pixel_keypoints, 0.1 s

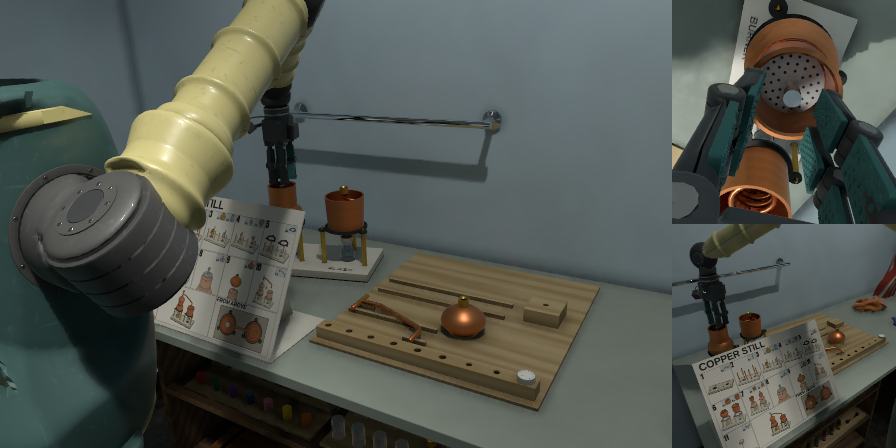R -136 -126 1511, 6 94 33, 31 -34 89, 38. Camera 1397, -6 -94 -34

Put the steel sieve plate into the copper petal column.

R453352477452429475462418480
